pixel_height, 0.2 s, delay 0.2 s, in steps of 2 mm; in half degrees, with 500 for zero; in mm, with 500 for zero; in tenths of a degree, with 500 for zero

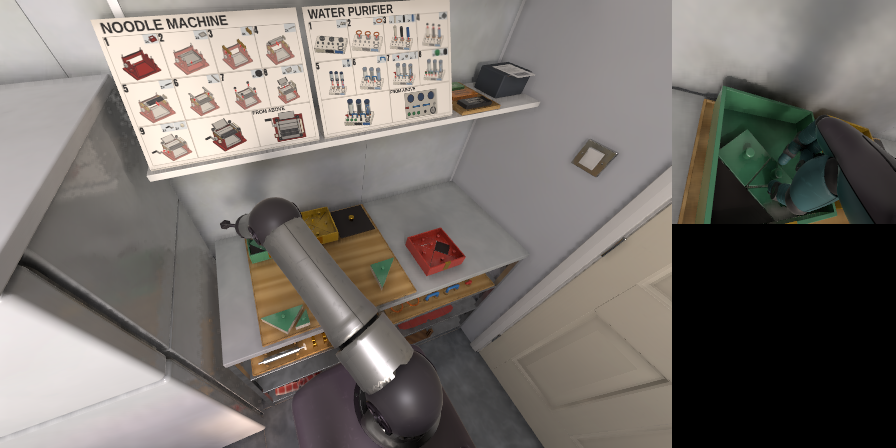R -269 814 656, 0 100 -1, 15 1 99, 11, tips 15 29 125, 15 65 126, 6 43 70, -9 40 62, -21 40 56. Base. Camera 1697, 0 74 67, 100 0 0

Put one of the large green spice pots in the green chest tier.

R266240464501506507502t500498500i500501500m500500503r500500502l500499502 B500500500
